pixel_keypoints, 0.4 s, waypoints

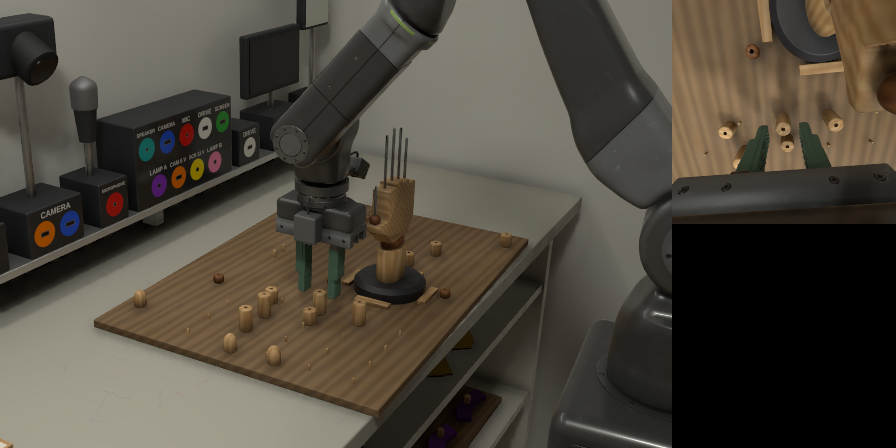R -22 82 1206, -3 93 38, 88 20 -43, 34. Base. Camera 585, 3 -93 -38

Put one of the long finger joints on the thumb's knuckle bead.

R485482506465597505500612506 B500500500
